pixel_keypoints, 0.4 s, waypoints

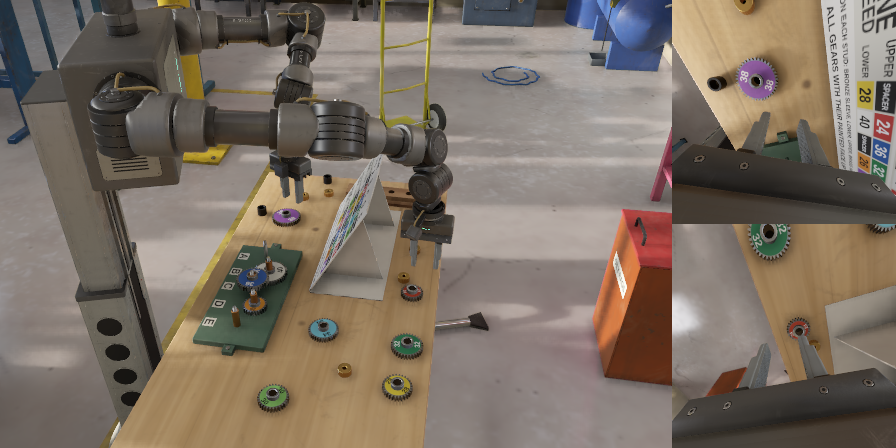R 203 85 1392, 3 83 56, -97 -12 23, 39. L -117 -77 1660, 3 83 56, 76 35 -54, 39. Base. Camera 988, -2 -83 -56

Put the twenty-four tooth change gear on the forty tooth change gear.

R590490499600558499574552499 L453398499 B500500554
